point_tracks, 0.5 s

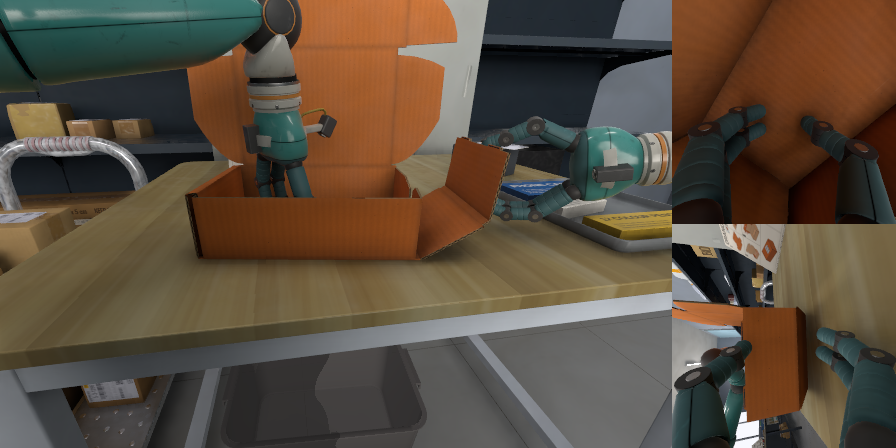R 223 -69 430, -88 4 47, 23 90 37, 72, tips 0 -45 146, 12 44 146, -12 44 147. L -66 -8 433, 2 87 50, 57 40 -72, 38, tips 0 27 145, 12 -28 146, -12 -28 146. Base. Head -6 22. Camera 176, 0 -93 -37
0: (605.2, 163.0, 0.374)
1: (492.9, 141.2, 0.413)
2: (495.6, 204.2, 0.447)
3: (0.000, -0.045, 0.146)
4: (0.012, 0.044, 0.146)
5: (-0.012, 0.044, 0.147)
10: (278.2, 130.6, 0.373)
11: (298.0, 225.6, 0.412)
12: (278.9, 209.7, 0.453)
13: (0.000, 0.027, 0.145)
14: (0.012, -0.028, 0.146)
15: (-0.012, -0.028, 0.146)
base: (0.000, 0.000, 0.000)
head: (-0.104, 0.383)

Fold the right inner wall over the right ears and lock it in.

0: (564.5, 176.7, 0.383)
1: (458.0, 154.5, 0.422)
2: (463.6, 215.2, 0.456)
3: (0.000, -0.044, 0.145)
4: (0.012, 0.044, 0.147)
10: (279.6, 142.7, 0.378)
11: (299.9, 237.0, 0.414)
12: (277.2, 216.7, 0.463)
13: (0.000, 0.039, 0.148)
14: (0.012, -0.029, 0.146)
15: (-0.012, -0.029, 0.146)
